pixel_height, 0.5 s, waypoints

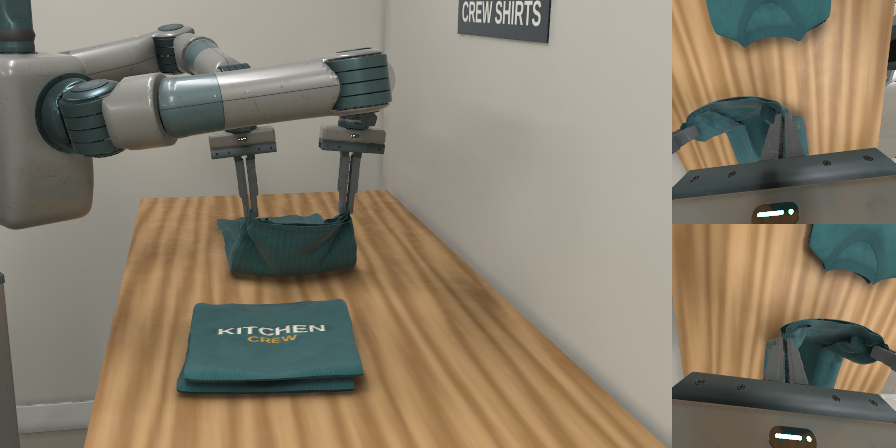R 21 404 1670, -9 100 -3, -98 -9 -17, 5. L -172 404 1633, 9 100 1, -98 9 -17, 5. Base. Camera 564, 0 26 97, 100 0 0

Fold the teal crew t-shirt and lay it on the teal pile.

R345206159500500500495 L250210159500500500495
